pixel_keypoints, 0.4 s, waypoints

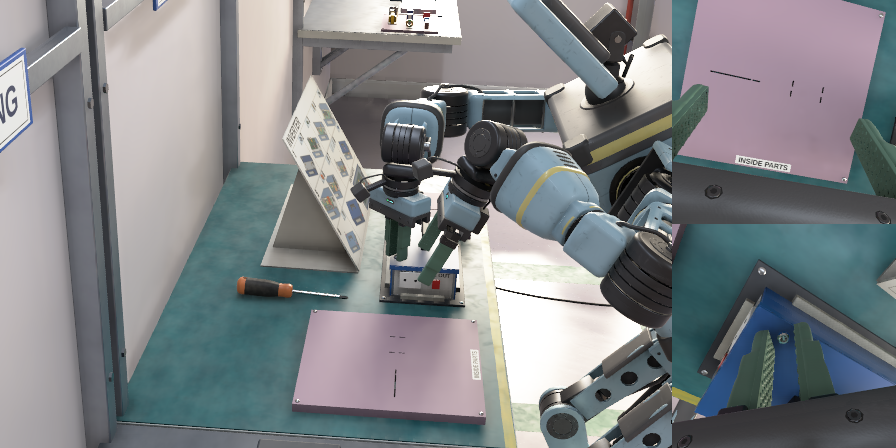R 111 50 1844, -3 91 42, -66 -34 67, 17. L 140 54 1559, -45 80 40, 8 -41 91, 110. Base. Camera 877, 3 -91 -41

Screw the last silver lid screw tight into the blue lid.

R562449500569539508549540492 L628456500 B500500500
